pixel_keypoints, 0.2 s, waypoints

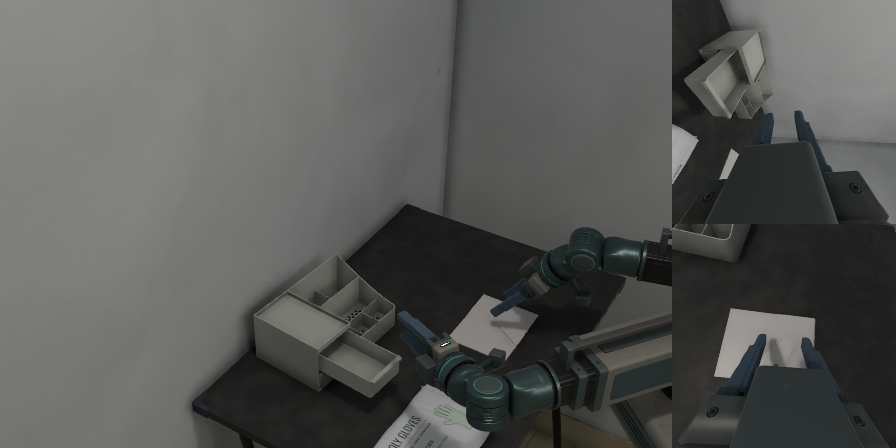R 339 160 1878, -50 47 73, 53 -50 68, 52. L 119 177 1577, -45 -38 80, -12 -87 -48, 30. Camera 1244, -1 -83 -56

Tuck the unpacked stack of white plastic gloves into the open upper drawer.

R698579502655634503669605502 L606705500
